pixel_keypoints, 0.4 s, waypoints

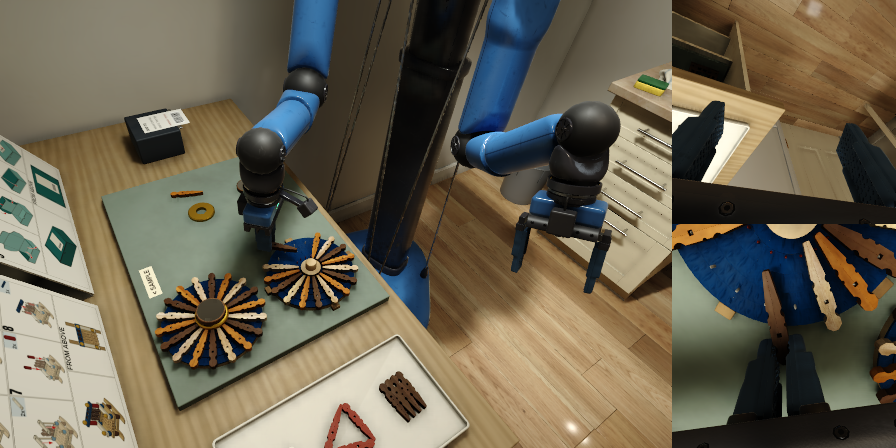R -141 35 831, -9 69 72, -18 70 -69, 11. L 341 76 651, -2 93 38, 80 24 -55, 94. Base. Camera 693, 8 -69 -72

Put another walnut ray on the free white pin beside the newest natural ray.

R430469491435529487431540496 L731462500 B500500500
